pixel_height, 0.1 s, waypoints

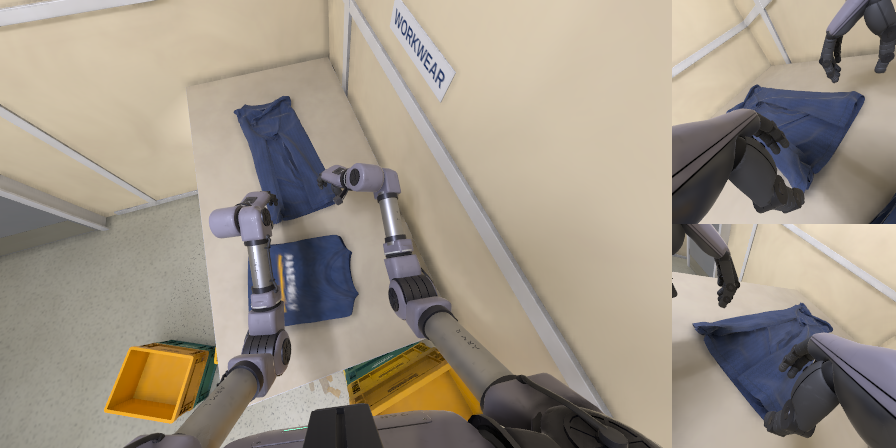R -20 694 388, -9 100 -3, -66 -4 75, 57, tips 15 11 124, 24 83 125, 5 83 125, -14 83 122, -36 84 110. L -218 694 309, 9 100 3, -6 3 -100, 58, tips 15 -10 124, 24 -83 125, 5 -83 125, -14 -83 122, -36 -84 110. Base. Camera 802, 0 93 36, 100 0 0

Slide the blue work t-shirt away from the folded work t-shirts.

R329191108500500500501t500500500i500500500m500500500r500500500l500500500 L270211108500501500501t500501500i500500500m500499500r500499500l500500500 B496498499
